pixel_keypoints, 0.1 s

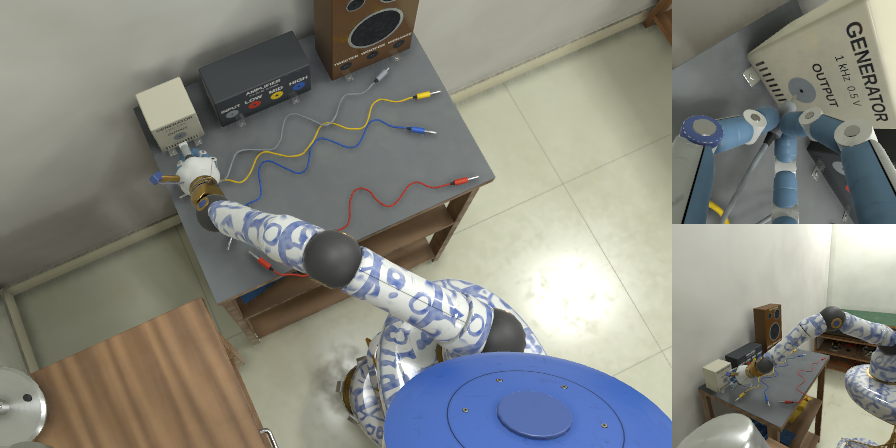R -326 -155 1620, -36 -53 76, 64 -74 -21, 5, tips 0 -13 146, 5 2 142, -11 8 146. Base. Camera 1570, 0 -29 -96

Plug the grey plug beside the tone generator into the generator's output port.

R361431498350399501355389502t500504498i502501501m503493497 B500500500
